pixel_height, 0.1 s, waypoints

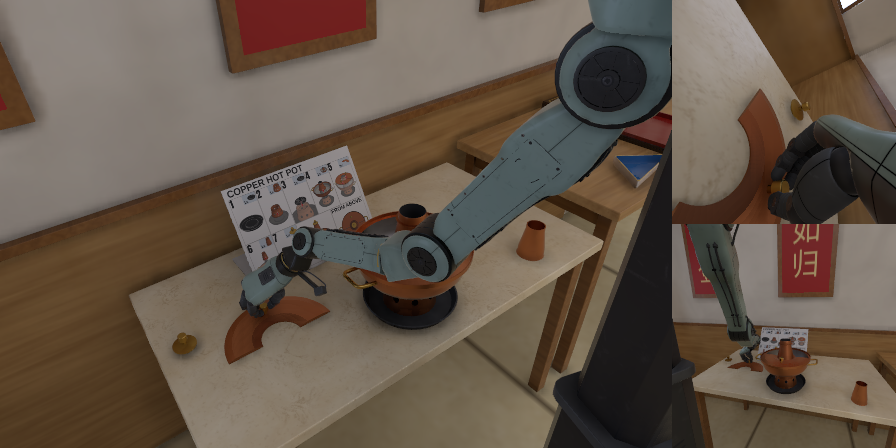R -238 876 889, -17 91 39, -91 1 -41, 12, tips 20 39 148, 31 70 149, 9 71 150, -13 48 74. Base. Camera 911, -3 57 82, 100 6 0

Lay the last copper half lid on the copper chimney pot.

R263305036500500500488t502519494i499493497m499491496r500501497 B500500500
